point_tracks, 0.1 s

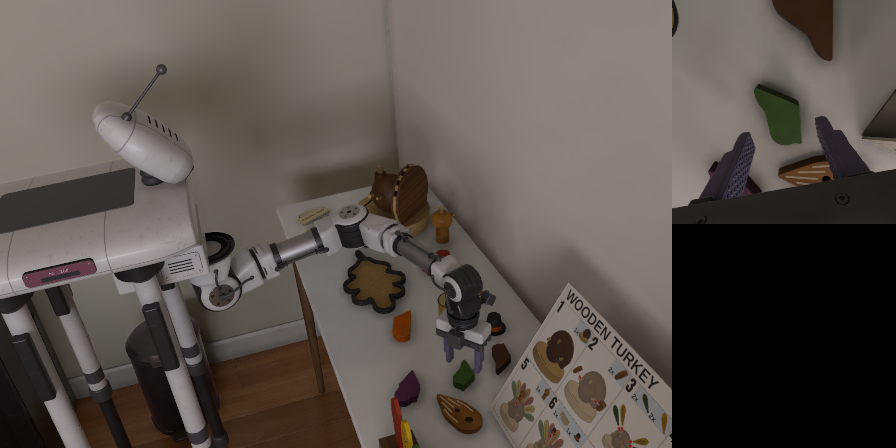R 288 310 1507, 12 84 54, 80 24 -55, 60. Base. Camera 1144, -12 -84 -52
0: (462.2, 320.1, 1.443)
1: (447.2, 354.3, 1.529)
2: (479.2, 366.9, 1.485)
base: (0.000, 0.000, 0.000)

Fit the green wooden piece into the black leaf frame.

0: (462.6, 322.6, 1.447)
1: (447.9, 356.5, 1.534)
2: (479.7, 369.3, 1.489)
